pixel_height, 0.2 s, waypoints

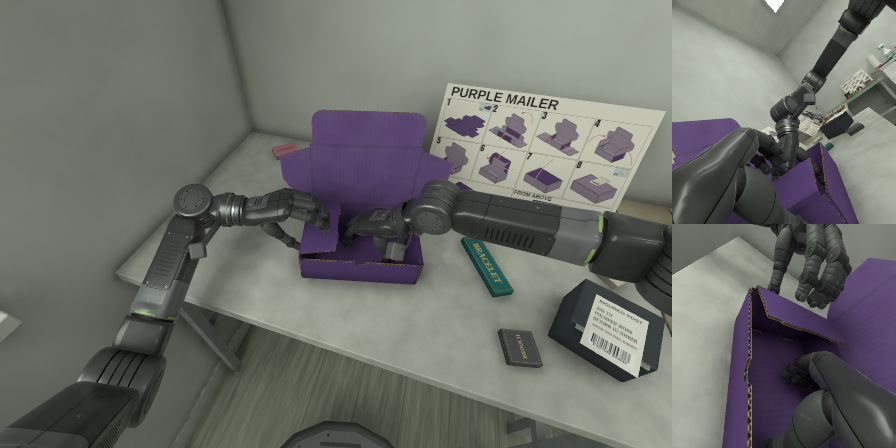R 66 528 389, -2 100 1, -82 -2 57, 80, tips 15 -1 124, 21 94 125, 4 94 125, -12 95 122, -27 95 107. L -48 442 370, 74 67 -3, -67 74 3, 71, tips 15 5 124, 21 -80 125, 4 -82 125, -13 -79 122, -27 -80 109. Base. Head 3 44. Camera 545, 0 74 67, 100 0 0

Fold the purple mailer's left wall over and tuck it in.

R365253011501500502485t501510501i500499500m500500500r500500500l500501500 L311233102500500500484t500492502i500500500m500501500r500501500l500500500 B500500500
